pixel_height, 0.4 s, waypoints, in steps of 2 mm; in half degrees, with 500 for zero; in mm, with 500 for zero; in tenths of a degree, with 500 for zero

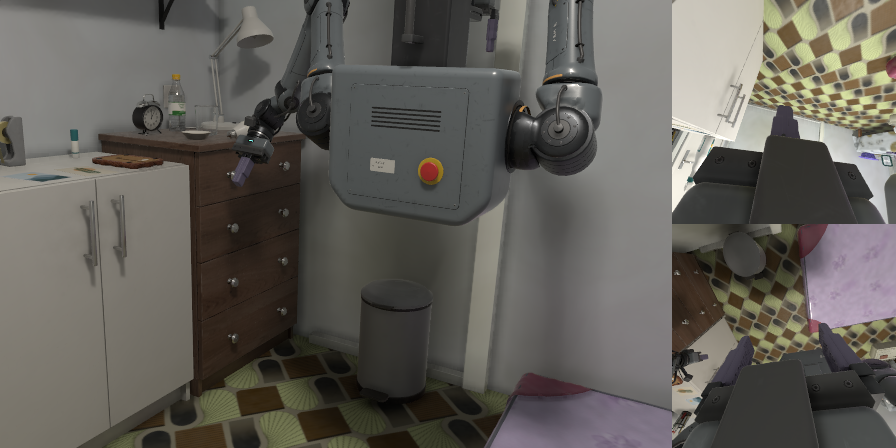R 320 -87 1495, 0 100 0, 86 0 -52, 94. L -245 269 1529, -32 79 -51, 89 7 -45, 0. Base. Camera 984, 1 24 97, 100 -4 0

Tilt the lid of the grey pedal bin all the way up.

R468046535 L240231289545513477500
